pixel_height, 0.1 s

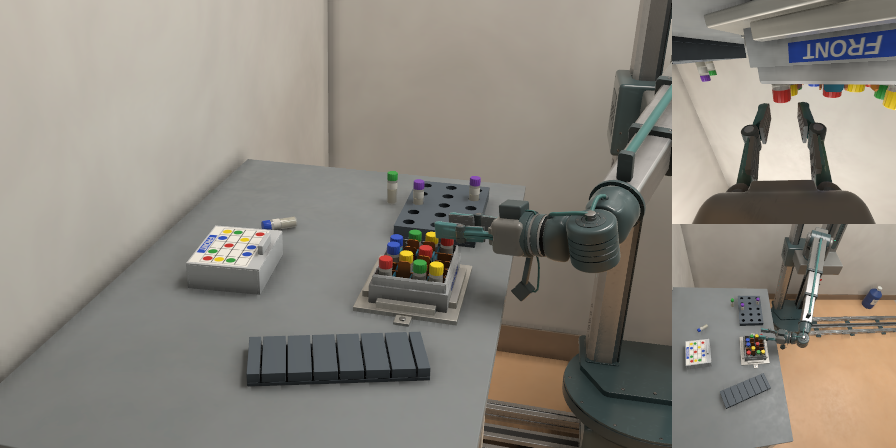R 182 539 1177, -80 16 58, -59 -3 -81, 34. Base. Camera 635, 0 41 91, 100 0 0

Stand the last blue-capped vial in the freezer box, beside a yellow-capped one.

R431210112474507499503 B500500500
